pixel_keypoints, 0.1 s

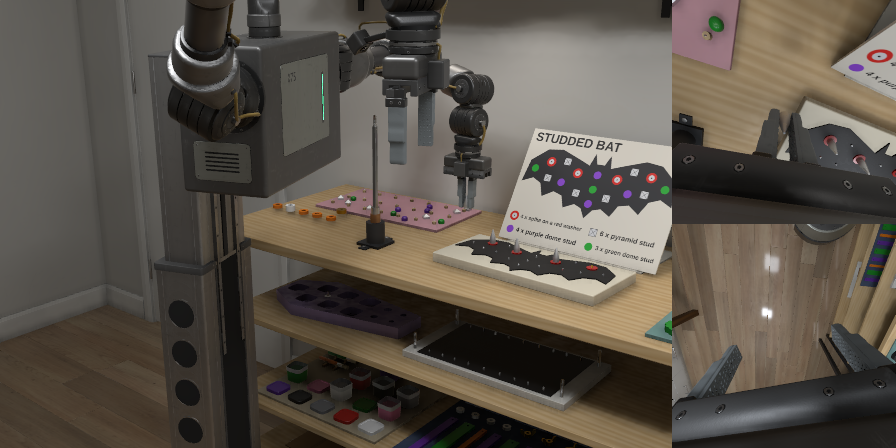R 102 -104 1113, 2 96 29, 38 -28 88, 110. L 330 -53 2122, 2 96 30, 81 16 -56, 13. Base. Camera 679, -2 -96 -29

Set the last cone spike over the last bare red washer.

R576245500560398500589368500 L647404479649474482642474478 B500500500
